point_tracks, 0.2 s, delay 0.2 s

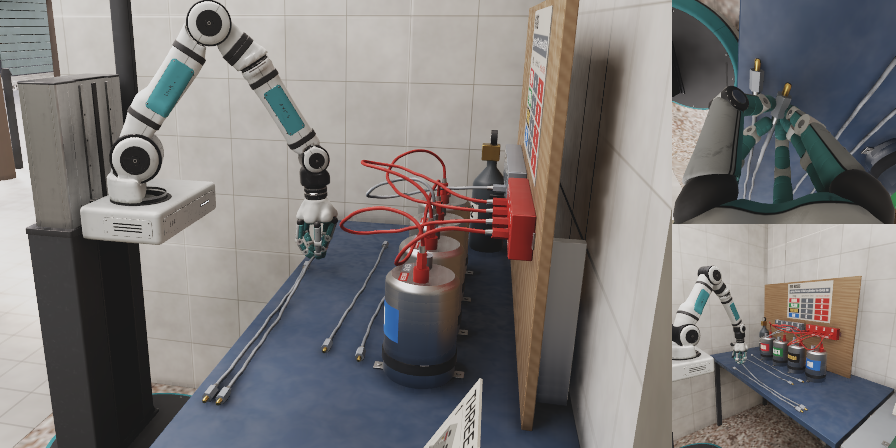R -44 74 1707, 5 96 29, 61 20 -77, 13, tips 0 -29 145, 10 -2 151, 1 3 149, -9 7 147, -21 -8 146. Base. Camera 635, 0 -96 -29
0: (315.7, 207.3, 1.673)
1: (314.7, 249.8, 1.720)
2: (322.0, 252.6, 1.695)
3: (0.000, -0.029, 0.145)
4: (0.010, -0.002, 0.151)
5: (0.001, 0.003, 0.149)
6: (-0.009, 0.007, 0.147)
7: (-0.021, -0.008, 0.146)
base: (0.000, 0.000, 0.000)

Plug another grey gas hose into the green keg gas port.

0: (316.0, 202.8, 1.669)
1: (314.9, 245.5, 1.716)
2: (322.0, 248.3, 1.691)
3: (0.000, -0.019, 0.142)
4: (-0.013, 0.004, 0.137)
5: (-0.008, -0.012, 0.138)
6: (0.004, -0.006, 0.136)
7: (-0.006, -0.002, 0.138)
